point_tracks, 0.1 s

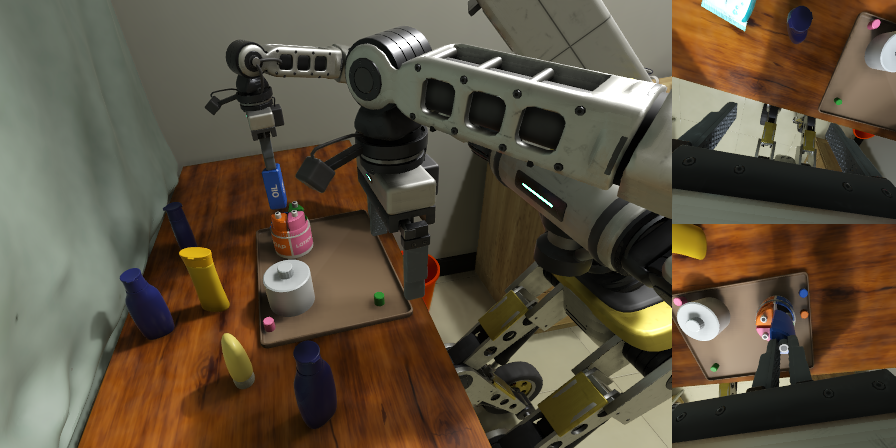R -141 -132 854, 11 82 57, -25 -53 81, 12. L 69 34 471, 11 82 57, -22 -54 81, 110. Base. Camera 585, -11 -82 -57
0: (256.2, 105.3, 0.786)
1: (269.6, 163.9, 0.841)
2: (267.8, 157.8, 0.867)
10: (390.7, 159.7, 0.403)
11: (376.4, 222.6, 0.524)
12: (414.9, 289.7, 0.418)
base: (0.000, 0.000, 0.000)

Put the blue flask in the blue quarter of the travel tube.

0: (258.3, 115.4, 0.797)
1: (270.7, 171.6, 0.856)
2: (269.3, 167.3, 0.874)
10: (390.8, 159.6, 0.403)
11: (376.5, 222.6, 0.524)
12: (415.0, 289.6, 0.418)
